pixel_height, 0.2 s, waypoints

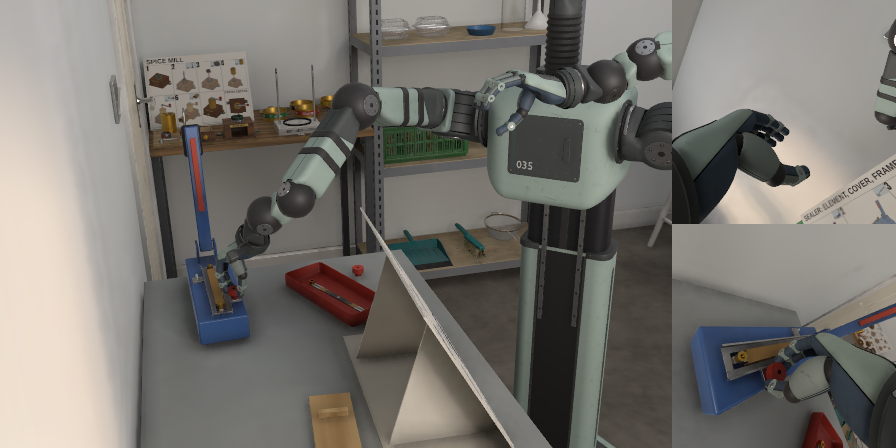R -226 674 1353, 0 100 1, -72 -1 69, 21, tips 13 23 104, 21 56 105, 5 56 104, -8 36 46. L 235 303 1188, -73 64 -24, 60 77 20, 49, tips 12 -8 104, 17 -70 105, 4 -70 105, -11 -71 102. Base. Camera 755, -1 37 93, 100 4 0

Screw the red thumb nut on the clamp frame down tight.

R234287082500483500501t500499500i499501500m500501500r500499500 L491115452500500500501t500500500i500500500m500500500r500500500 B500500500
